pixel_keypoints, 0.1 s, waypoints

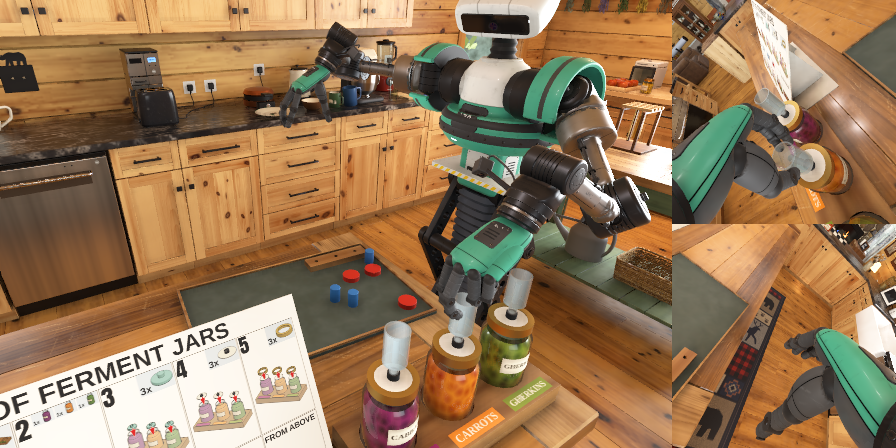R -72 -271 1130, -1 89 46, -89 21 -41, 96, tips 15 -12 123, 21 106 124, 4 106 125, -13 107 122, -28 104 102. L 187 116 632, -2 89 46, 87 -21 44, 28, tips 15 -23 124, 24 -66 125, 6 -66 125, -10 -43 56, -22 -42 51. Base. Camera 1547, 1 -89 -46

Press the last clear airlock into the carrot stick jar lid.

R471273499491341499451348498t500500500 L640508497635610493618620504t502471490i498513496m499516494r500500500l500500500 B500500501
